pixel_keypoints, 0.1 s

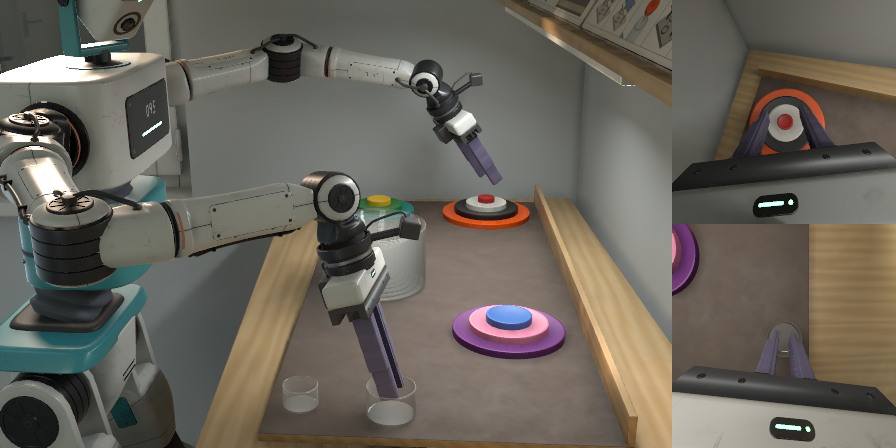R 69 206 1105, 30 92 23, -26 32 -91, 19. L 328 -108 1860, 56 73 40, 28 29 -91, 56. Base. Camera 603, -2 -95 -32

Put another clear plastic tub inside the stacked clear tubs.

R525619502557729507549759496 L622360500 B500500500
